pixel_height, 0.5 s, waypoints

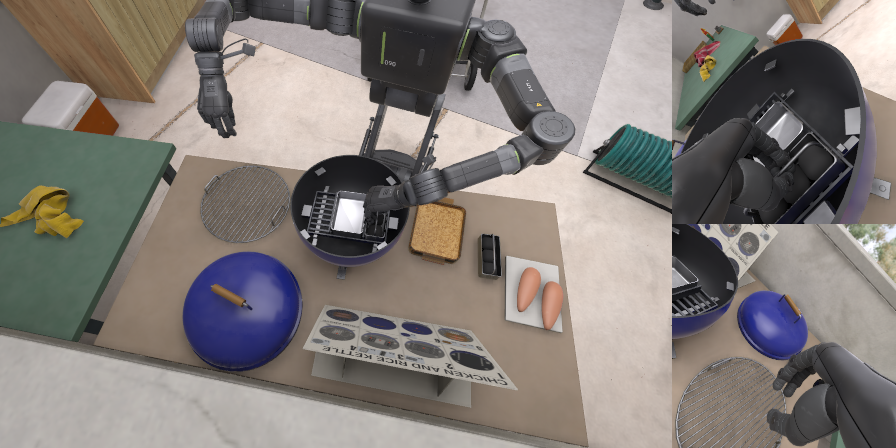R -310 672 647, 0 100 1, 0 1 -100, 21, tips 15 29 124, 24 64 125, 6 65 126, -10 40 66, -21 39 59. L 100 827 462, -1 100 -3, 92 0 -38, 0, tips 14 -45 122, 20 -56 126, 4 -53 124, -12 -49 121, -30 -54 109. Base. Camera 973, -3 89 45, 100 3 0

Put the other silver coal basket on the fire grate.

R230126301500500500500t500500500i500500501m500500500l500500500 L380201196500500500520t501516503i501492499m500489502r499484501l502486500
